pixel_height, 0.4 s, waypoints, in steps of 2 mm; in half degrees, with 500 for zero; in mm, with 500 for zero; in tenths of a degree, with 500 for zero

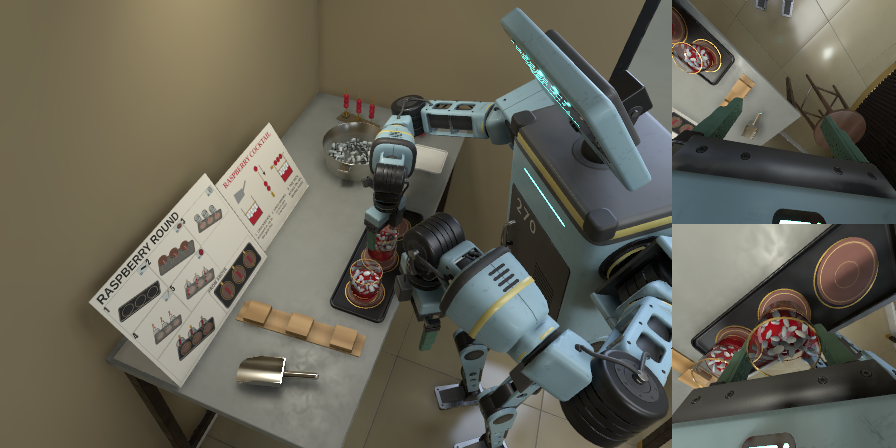R 136 1011 888, 0 100 0, 69 0 73, 81. L 153 782 496, -1 100 0, 19 0 -98, 110. Base. Camera 1970, 1 74 68, 100 -1 0

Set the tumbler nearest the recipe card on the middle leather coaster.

R381241468500500500490 L414314594500498500500 B500500500
